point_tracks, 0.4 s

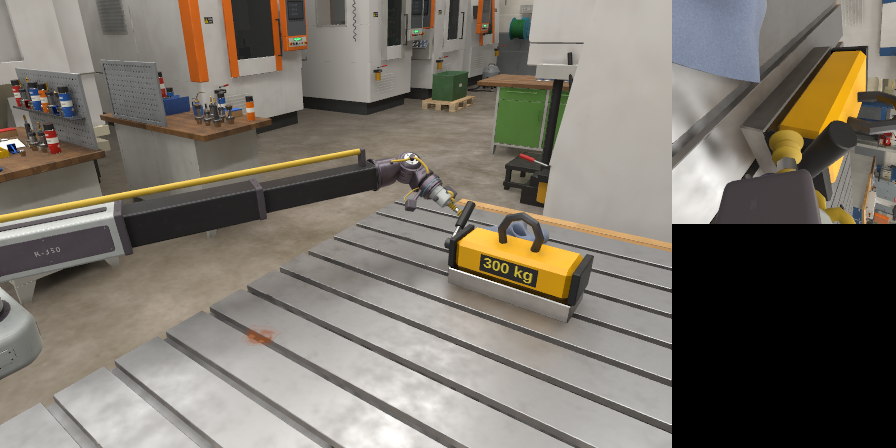R 319 -19 1150, 68 66 -31, 35 -67 -65, 40. Camera 568, -3 -91 -41
0: (427.2, 184.6, 1.188)
1: (456.6, 223.3, 1.170)
2: (469.5, 207.0, 1.130)

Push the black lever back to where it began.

0: (434.2, 185.5, 1.162)
1: (464.4, 225.2, 1.144)
2: (477.8, 208.5, 1.105)
